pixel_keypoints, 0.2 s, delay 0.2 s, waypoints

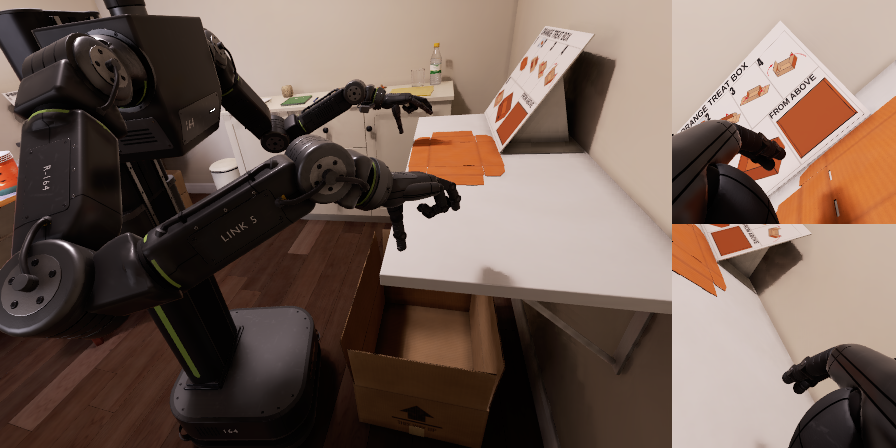R 134 -1 476, 49 72 49, 77 -62 14, 81, tips 13 -11 103, 20 89 104, 5 90 105, -9 34 55, -18 32 50. L 240 -312 972, 62 71 34, -76 46 45, 81, tips 13 11 103, 20 -89 104, 5 -89 105, -9 -34 56, -18 -33 51. Base. Camera 1169, -13 -84 -52

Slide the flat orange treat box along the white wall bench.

R557394504566523505614459503t500500500m500500500r500500501l501500500 L588280475587347488620327475t500500500r500501500l500500501 B500500500
